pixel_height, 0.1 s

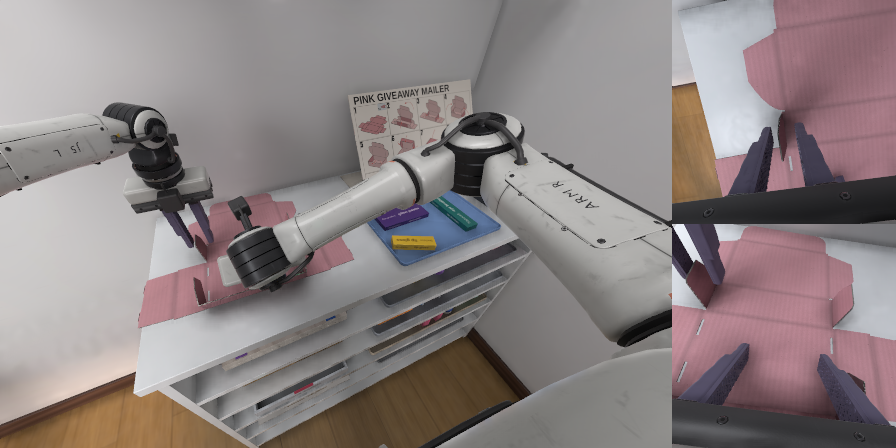R -154 429 350, -24 77 59, 93 0 37, 92. L -307 398 396, -4 100 8, 93 0 38, 30. Base. Head -22 42. Camera 448, 0 67 74, 100 0 0

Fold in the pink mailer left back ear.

R267267003497500499501 L199237046500500500500 B500500500
